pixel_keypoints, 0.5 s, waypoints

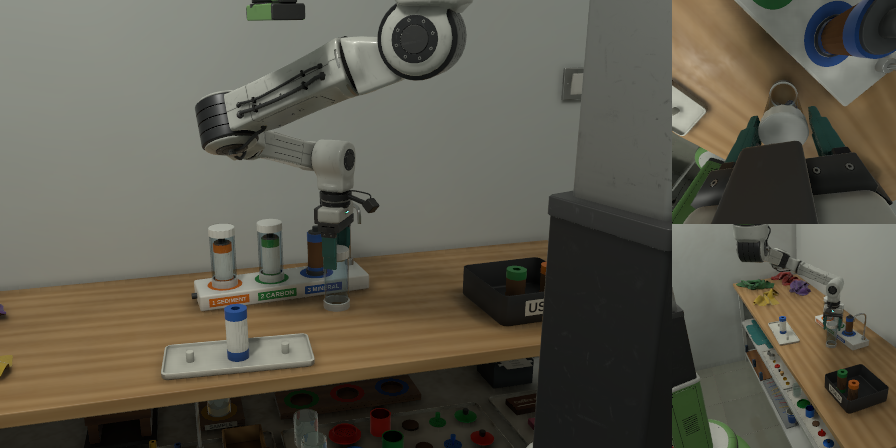R 2 75 1502, 2 96 28, 36 -27 89, 67. Base. Camera 613, -2 -96 -28

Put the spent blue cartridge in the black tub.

R494424501487512501502495501 B500500500
